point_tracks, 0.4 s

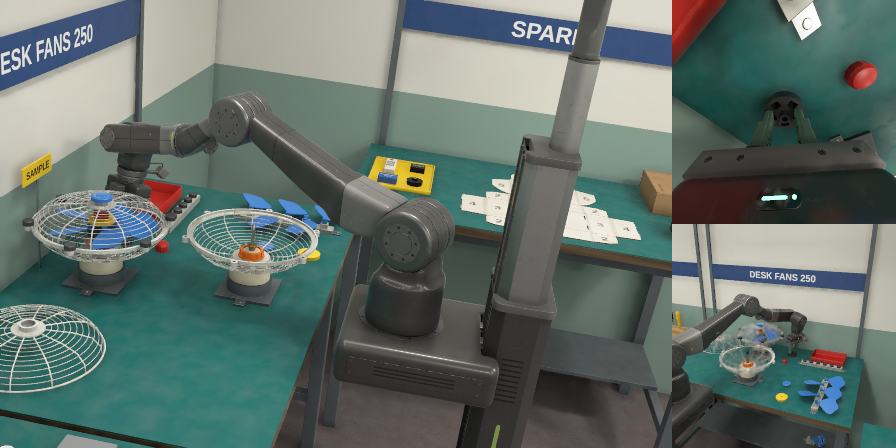R -516 11 1972, -24 94 23, 77 33 -55, 29. Base. Camera 865, 12 -91 -39
0: (129.1, 179.8, 1.945)
1: (113.4, 224.3, 1.985)
2: (126.4, 231.1, 1.958)
base: (0.000, 0.000, 0.000)

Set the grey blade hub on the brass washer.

0: (129.2, 179.8, 1.945)
1: (117.3, 226.2, 1.977)
2: (122.7, 229.0, 1.966)
